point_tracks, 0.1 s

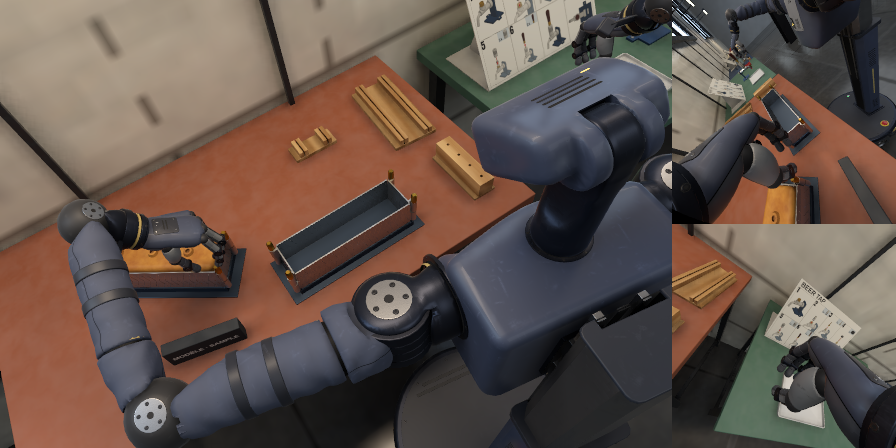R 527 -336 1026, 13 55 82, -37 -75 56, 21, tips 15 29 124, 21 65 125, 4 65 125, -13 65 122, -27 67 109. L -238 70 895, 21 54 82, -91 42 -4, 25, tips 15 -27 125, 24 -67 125, 6 -67 125, -10 -40 66, -22 -39 60. Base. Camera 946, -13 -55 -83
0: (604.9, 10.7, 0.927)
1: (592.9, 68.2, 1.014)
2: (580.1, 57.2, 1.037)
3: (0.015, 0.029, 0.124)
4: (0.021, 0.065, 0.125)
5: (0.004, 0.065, 0.125)
6: (-0.013, 0.065, 0.122)
7: (-0.027, 0.067, 0.109)
10: (173.0, 226.5, 0.797)
11: (193.5, 266.5, 0.894)
12: (216.1, 256.1, 0.896)
13: (0.015, -0.027, 0.125)
14: (0.024, -0.067, 0.125)
15: (0.006, -0.067, 0.125)
16: (-0.010, -0.040, 0.066)
17: (-0.022, -0.039, 0.060)
base: (0.000, 0.000, 0.000)

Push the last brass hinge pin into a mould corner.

0: (605.1, 10.7, 0.927)
1: (593.0, 68.2, 1.014)
2: (580.2, 57.2, 1.037)
6: (-0.013, 0.064, 0.121)
10: (163.2, 229.5, 0.799)
11: (184.3, 269.3, 0.896)
12: (206.8, 259.1, 0.898)
16: (-0.010, -0.040, 0.065)
17: (-0.021, -0.039, 0.060)
